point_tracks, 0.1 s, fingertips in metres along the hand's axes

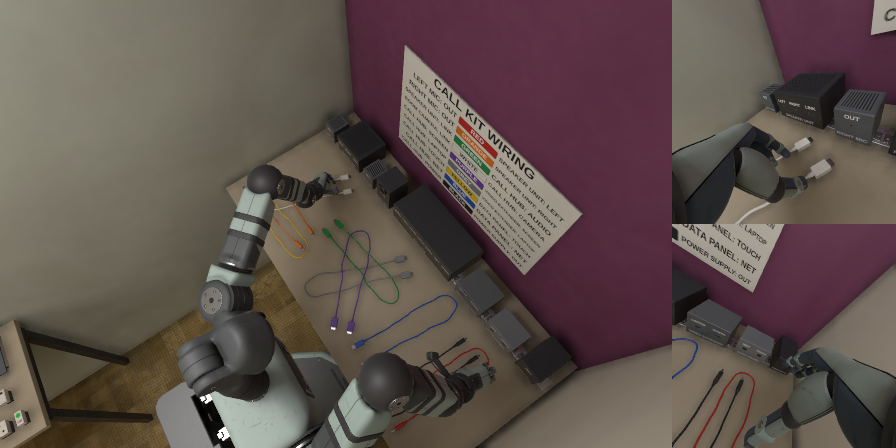R 336 374 1125, 4 22 98, 97 -24 1, 81, tips 13 -10 103, 18 89 104, 3 90 105, -11 90 102. L -5 -128 1540, 56 26 78, 18 89 -43, 18, tips 13 -18 105, 13 -61 106, 5 -36 63, -9 -34 55. Base. Camera 1411, -9 -42 -91
0: (480.1, 375.7, 1.007)
1: (447.9, 374.9, 1.124)
2: (486.1, 365.1, 1.125)
3 thumb: (0.013, -0.010, 0.103)
4 index: (0.018, 0.089, 0.104)
5 middle: (0.003, 0.090, 0.105)
6 ring: (-0.011, 0.090, 0.102)
10: (312.8, 174.3, 1.446)
11: (334.5, 191.0, 1.532)
12: (332.6, 181.8, 1.548)
13 thumb: (0.013, -0.018, 0.105)
14 index: (0.013, -0.061, 0.106)
15 middle: (0.005, -0.036, 0.063)
16 ring: (-0.009, -0.034, 0.055)
base: (0.000, 0.000, 0.000)

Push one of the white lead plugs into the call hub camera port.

0: (480.2, 375.9, 1.007)
1: (447.9, 375.0, 1.124)
2: (486.1, 365.2, 1.125)
10: (312.2, 171.5, 1.454)
11: (334.0, 188.1, 1.540)
12: (332.0, 178.9, 1.556)
15 middle: (0.005, -0.037, 0.063)
16 ring: (-0.008, -0.034, 0.056)
